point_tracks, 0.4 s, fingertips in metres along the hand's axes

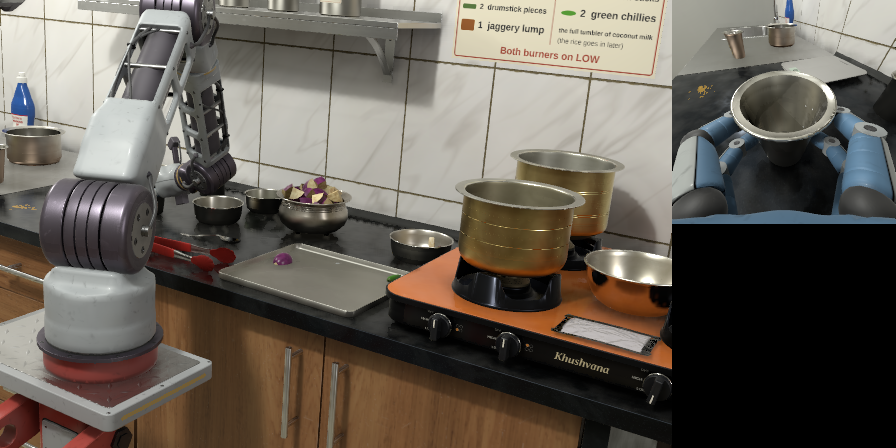R -412 -83 1858, -64 10 76, 75 -14 65, 66, tips 18 -41 146, 18 42 146, -18 38 146, -18 -39 147. Camera 509, 6 -96 -27
0: (177.7, 178.5, 1.767)
1: (133.4, 188.1, 1.830)
2: (167.7, 183.9, 1.886)
3 thumb: (0.018, -0.041, 0.146)
4 index: (0.018, 0.042, 0.146)
5 middle: (-0.018, 0.038, 0.146)
6 ring: (-0.018, -0.039, 0.147)

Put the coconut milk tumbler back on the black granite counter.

0: (187.0, 178.1, 1.739)
1: (137.2, 188.3, 1.795)
2: (180.3, 183.1, 1.865)
3 thumb: (0.018, -0.053, 0.146)
4 index: (0.018, 0.053, 0.147)
5 middle: (-0.018, 0.051, 0.146)
6 ring: (-0.018, -0.052, 0.147)
